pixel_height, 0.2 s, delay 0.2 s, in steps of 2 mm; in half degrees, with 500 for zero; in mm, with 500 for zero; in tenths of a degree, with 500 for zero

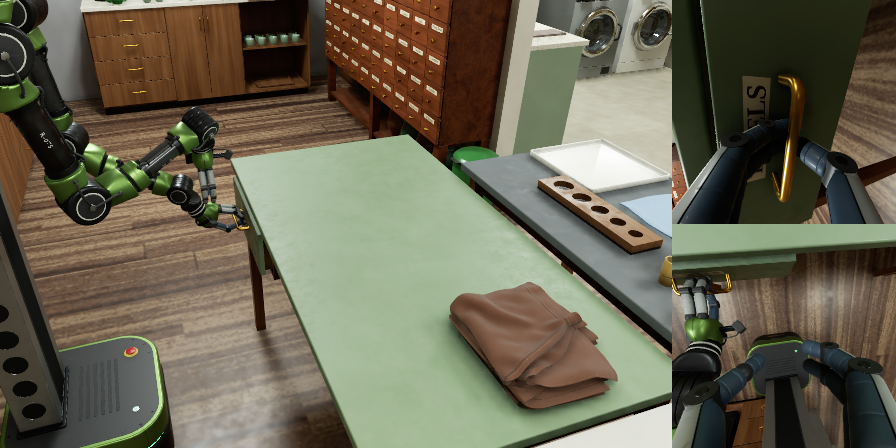R -371 785 1452, 3 99 -10, 32 -10 -94, 39, tips 0 -29 146, 12 28 147, -12 28 147. L -315 984 1637, 88 37 31, -35 93 -12, 0, tips 0 3 143, 12 1 144, -12 -1 144. Base. Camera 1687, 0 52 85, 100 0 0

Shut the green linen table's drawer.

R207193451500500500501t500500500i500499500m500499500 L243219352500500500500t500484491i500511493m500509495 B500500500
